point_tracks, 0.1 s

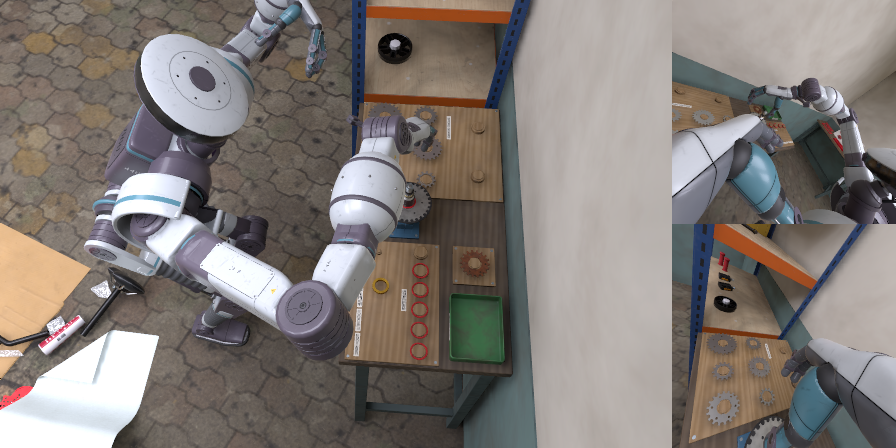R 177 -170 1602, 2 48 88, 71 -63 32, 90, tips 21 3 154, 33 113 154, 9 113 154. L -124 -421 1587, -51 85 -9, -86 -51 7, 119, tips 21 14 152, 30 -130 154, 6 -130 154. Base. Camera 2341, -2 -48 -88
0: (409.4, 126.1, 1.496)
1: (390.7, 168.4, 1.584)
2: (420.0, 142.4, 1.619)
3: (0.021, 0.003, 0.154)
4: (0.033, 0.113, 0.154)
5: (0.009, 0.113, 0.154)
10: (310.0, 13.5, 1.598)
11: (261.3, 39.7, 1.592)
12: (309.1, 67.0, 1.582)
13: (0.021, 0.014, 0.152)
14: (0.030, -0.130, 0.154)
15: (0.006, -0.130, 0.154)
base: (0.000, 0.000, 0.000)

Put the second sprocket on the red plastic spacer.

0: (405.2, 115.6, 1.540)
1: (388.4, 158.3, 1.626)
2: (414.5, 131.4, 1.664)
3: (0.021, 0.002, 0.154)
4: (0.033, 0.112, 0.154)
5: (0.009, 0.112, 0.154)
10: (310.0, 13.4, 1.598)
11: (261.4, 39.7, 1.592)
12: (309.2, 66.9, 1.582)
13: (0.021, 0.013, 0.152)
